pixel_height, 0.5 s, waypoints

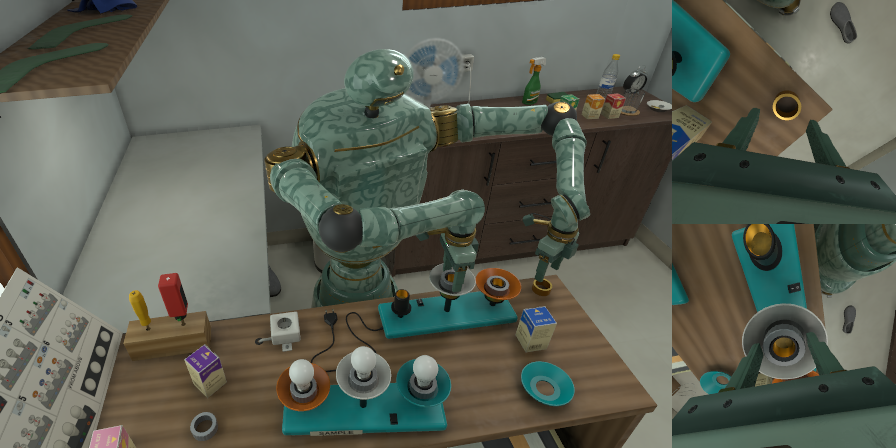R 262 802 815, 0 100 -1, -13 1 99, 62. L 545 872 901, -2 100 -1, 79 2 61, 66. Base. Camera 949, -2 61 79, 100 3 0

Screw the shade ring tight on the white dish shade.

R451276147501380501500 L547270077500499500500 B500500500
